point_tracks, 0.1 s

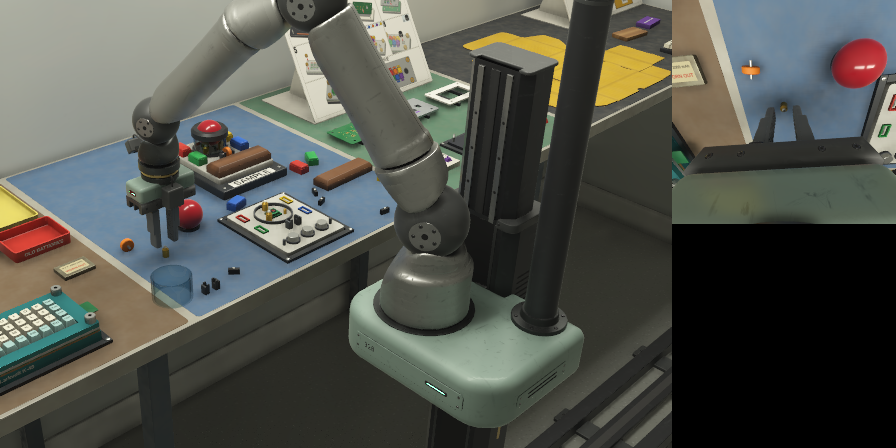R -301 22 1624, -3 86 50, 71 -33 62, 25. Base. Camera 883, 3 -86 -50
0: (159.1, 175.0, 1.564)
1: (152.7, 240.1, 1.610)
2: (173.9, 231.4, 1.638)
base: (0.000, 0.000, 0.000)

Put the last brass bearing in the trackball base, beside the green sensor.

0: (160.2, 181.8, 1.570)
1: (153.8, 246.5, 1.617)
2: (174.8, 237.8, 1.644)
